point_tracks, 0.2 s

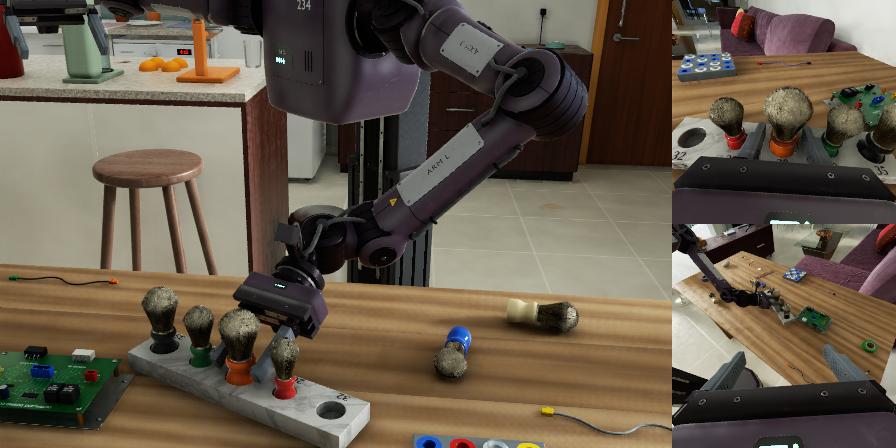R -429 -278 1071, 44 82 -38, -82 19 -55, 110. L -116 168 822, -47 68 -57, -86 -19 48, 50. Base. Camera 504, 1 -93 -37
0: (42.1, -5.8, 1.116)
1: (104.5, 44.8, 1.107)
2: (19.1, 48.5, 1.035)
10: (289.5, 289.6, 0.890)
11: (216.8, 353.9, 0.838)
12: (262.7, 370.8, 0.805)
base: (0.000, 0.000, 0.000)

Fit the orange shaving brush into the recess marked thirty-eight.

0: (42.3, -5.9, 1.116)
1: (104.6, 44.7, 1.107)
2: (19.2, 48.3, 1.036)
10: (290.7, 287.3, 0.891)
11: (218.2, 351.5, 0.839)
12: (264.0, 368.4, 0.806)
